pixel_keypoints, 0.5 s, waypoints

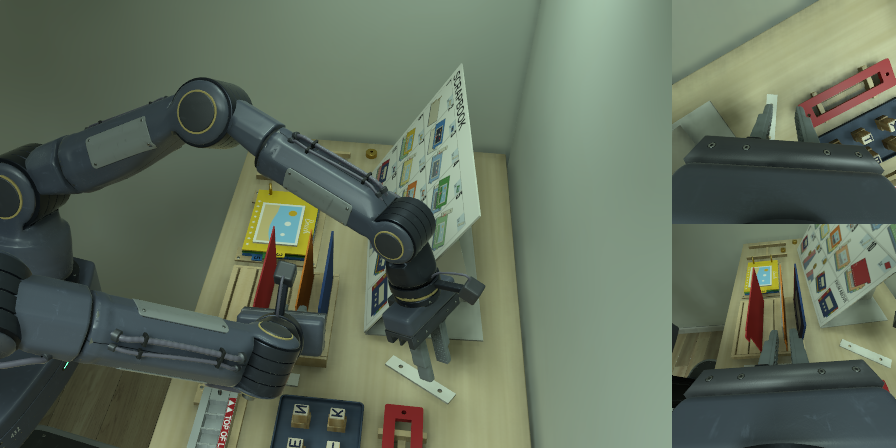R -62 127 1103, 9 -12 99, 99 8 -8, 15. L 140 198 1106, 24 85 46, -63 50 -59, 32. Base. Camera 966, 2 -75 -66

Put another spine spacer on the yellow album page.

R442665500 L579624552585736550605705549 B500500500
